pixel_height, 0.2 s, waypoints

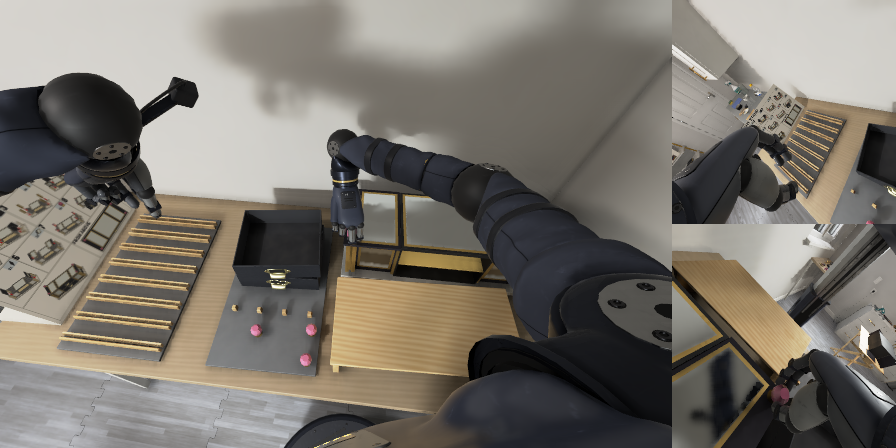R 42 624 464, -1 99 10, 12 11 -99, 20, tips 15 30 123, 24 65 125, 6 65 125, -9 40 63, -21 39 57. L -296 352 315, 0 100 -1, 82 0 -57, 29, tips 15 -25 124, 24 -68 125, 7 -69 125, -10 -40 66, -21 -39 60. Base. Head -25 52. Camera 826, 0 79 62, 100 0 0

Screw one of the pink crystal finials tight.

R352230202500552500485t503520493i498489497m499490496r500500498l501501498 L145203475500500500501t500500500i500500500m500500500r500500500l500500500 B500500500
